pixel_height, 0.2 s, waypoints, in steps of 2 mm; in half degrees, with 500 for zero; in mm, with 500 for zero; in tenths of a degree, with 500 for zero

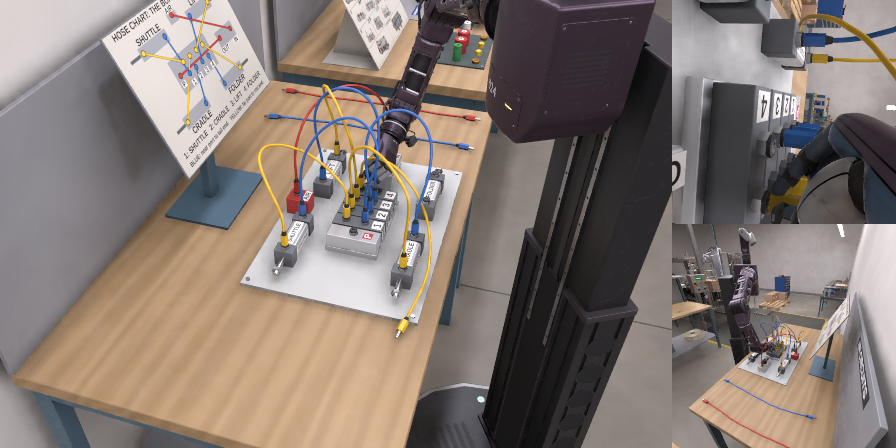R 62 904 1245, -71 67 -22, 22 -8 -97, 0, tips 6 34 102, 13 50 105, 6 38 52, -8 36 46, -18 35 42. Base. Camera 1839, 0 64 77, 100 1 0

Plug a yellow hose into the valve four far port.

R362185461501501499500t511526487i506471484m500500500r500500500l500500500 B500500500
